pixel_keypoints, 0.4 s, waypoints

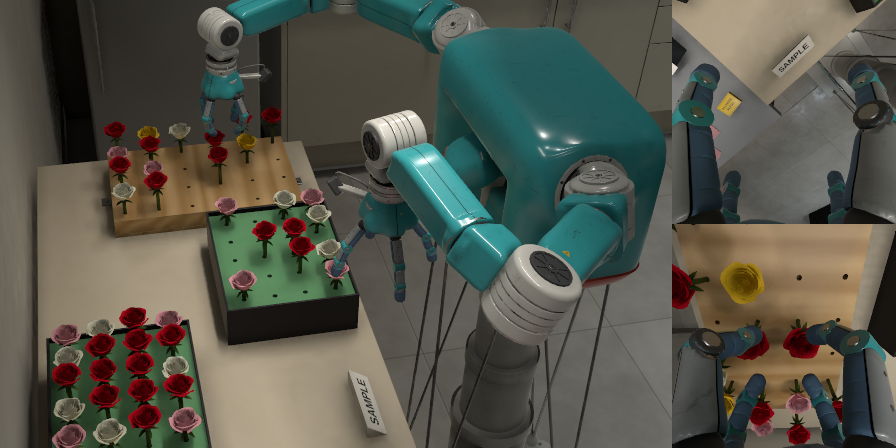R -232 -207 2111, -3 80 60, -54 49 -68, 54, tips 0 -33 123, 34 0 123, 0 34 123, -34 0 123. L 71 56 1499, -3 79 61, -26 -59 76, 126, tips 0 73 123, 73 0 123, 0 -73 123, -73 0 123. Base. Camera 1259, 3 -79 -61

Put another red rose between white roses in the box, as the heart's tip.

R378289529390352527370375528t500500500i500500500m500500500r500500500 L552457500
